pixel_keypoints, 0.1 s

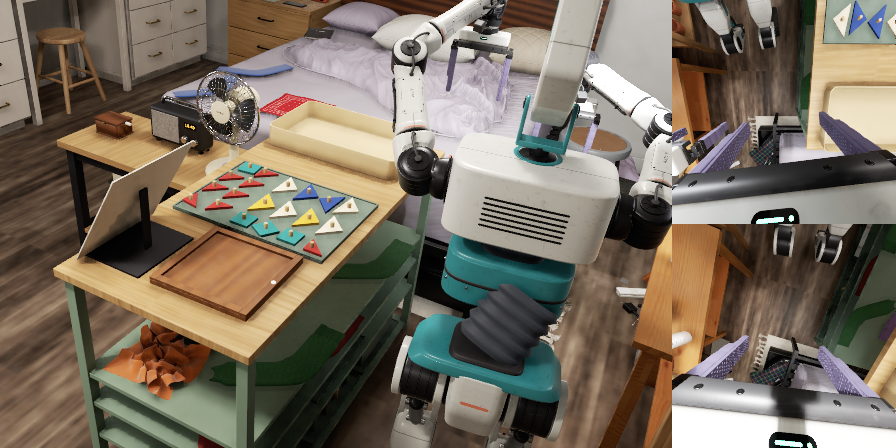R 629 -203 1814, -8 85 52, -94 -24 23, 128. L 382 -369 1771, -8 85 52, -94 -24 23, 128. Base. Camera 1687, 8 -85 -52

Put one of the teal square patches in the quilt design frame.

R730333499746400500693384500 L644237500610293500662308500 B525501515
